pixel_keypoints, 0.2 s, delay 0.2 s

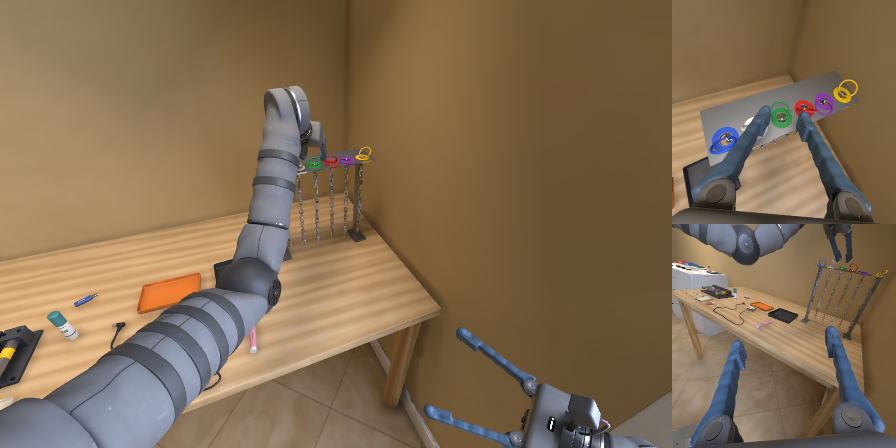R 189 249 480, -78 -26 57, 55 -71 43, 124. L -65 -196 791, 12 7 99, 99 9 -12, 42. Camera 702, 0 -81 -59

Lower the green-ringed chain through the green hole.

R693787500 L454376365480403386455401387
